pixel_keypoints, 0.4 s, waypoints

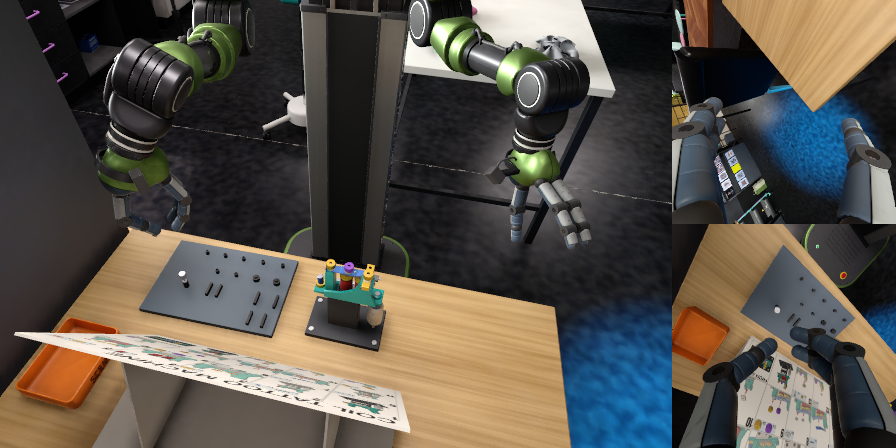R -271 -2 691, 6 66 75, 85 -43 31, 14, tips 0 -16 145, 12 15 146, -12 15 146. L 338 20 713, 20 98 6, -21 -1 98, 126, tips 0 75 145, 12 -74 147, -12 -74 147. Base. Camera 1533, 1 -69 -72

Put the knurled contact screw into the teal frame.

R316494635329571616350556618t500500500i500500500m500500500 L693409499678515500739520499i500500500m500500500 B500500500
